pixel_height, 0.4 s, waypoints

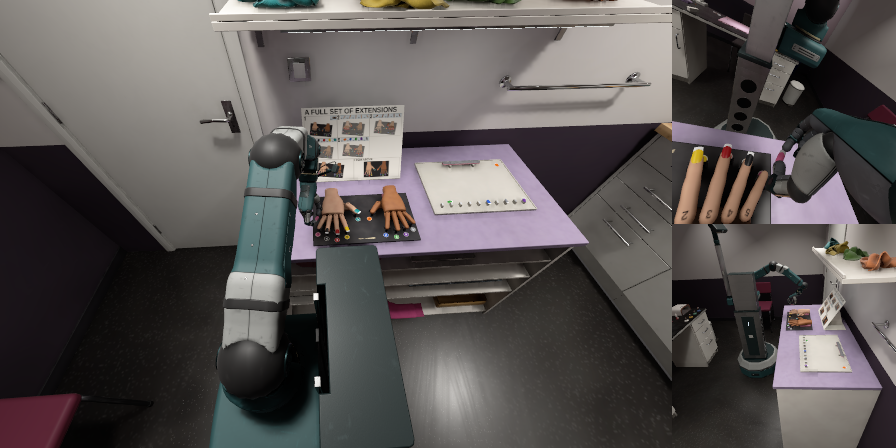R -69 688 561, 23 97 -9, -38 1 -92, 10, tips 18 28 106, 18 62 108, 6 43 69. Base. Head -94 52. Camera 781, 0 78 62, 100 0 0

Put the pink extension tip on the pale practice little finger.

R317221081500500501499t500500499i500498499m500500500 B500500500
